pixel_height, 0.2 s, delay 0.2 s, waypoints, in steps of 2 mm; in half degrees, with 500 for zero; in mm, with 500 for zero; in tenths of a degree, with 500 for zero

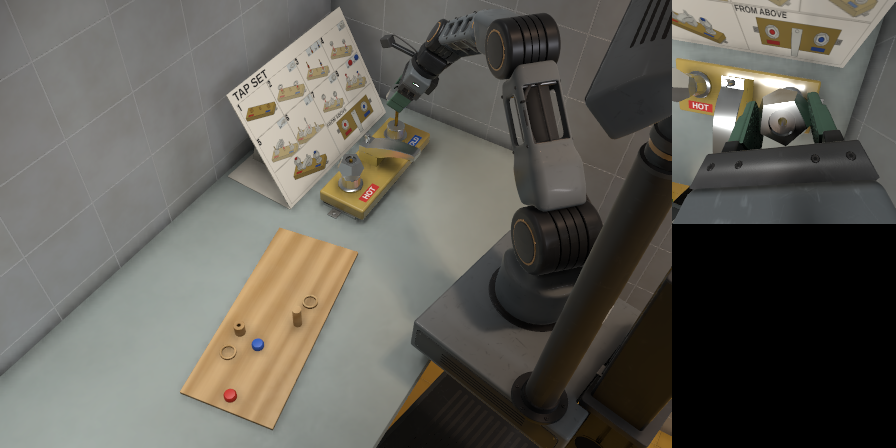R 145 937 1205, -48 87 12, 26 1 96, 54. Base. Camera 1938, 0 76 65, 100 0 0

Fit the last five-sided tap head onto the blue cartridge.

R398097498500500500490 B500500500
